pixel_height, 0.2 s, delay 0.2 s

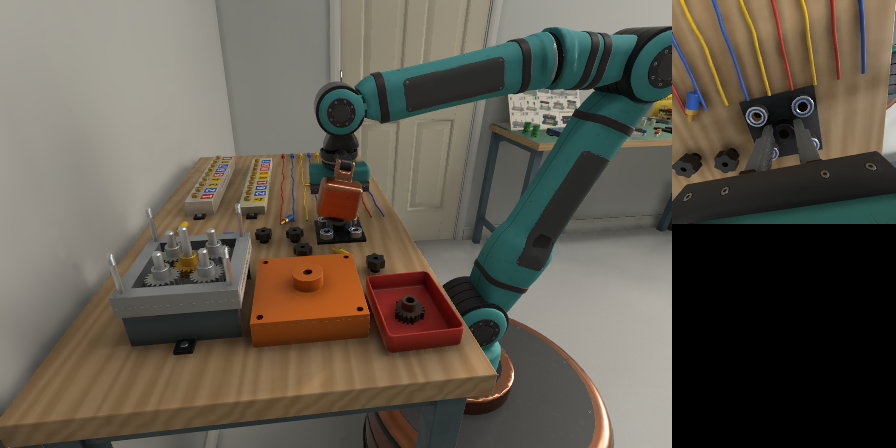R 4 328 660, 0 100 0, 99 0 12, 28. Camera 349, 0 45 89, 100 1 0

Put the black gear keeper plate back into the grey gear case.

R336195079500500500473
